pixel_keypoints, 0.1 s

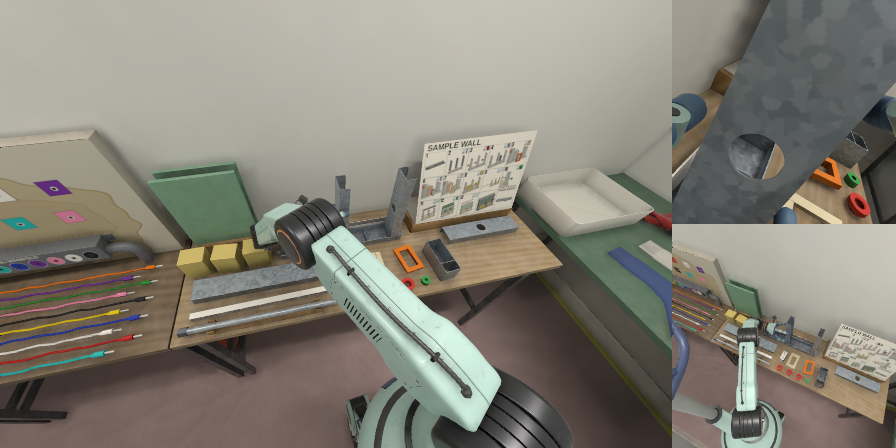R 15 -17 799, 94 -21 28, 34 72 -61, 104, tips 0 -61 146, 52 30 146, -51 30 146. Base. Head -12 50. Camera 759, 0 -64 -77

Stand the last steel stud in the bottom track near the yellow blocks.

R465506487492475492506512494t500501500i499500500m499500500
